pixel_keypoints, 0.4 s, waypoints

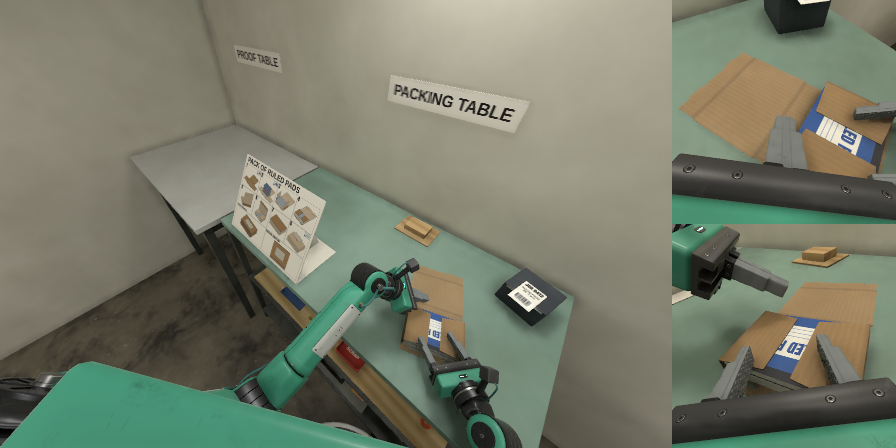R 263 304 623, -14 -46 88, 99 -10 10, 70. L 249 211 682, 81 35 47, 5 75 -66, 0. Base. Camera 1593, 0 -72 -69

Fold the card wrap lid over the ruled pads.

R626744508581677507616669509 L567555611594575600592567600 B500500500
